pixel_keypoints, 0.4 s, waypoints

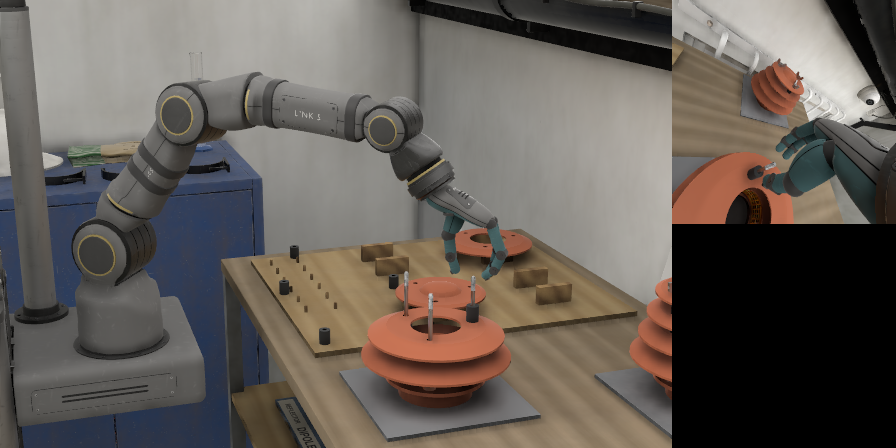R 180 58 1390, 1 96 29, 92 10 -38, 32, tips 13 17 105, 19 62 106, 5 62 105. Base. Camera 628, -1 -96 -28

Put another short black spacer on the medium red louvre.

R600422606580538601617542606t500499500i501500499m500500500 B500500500
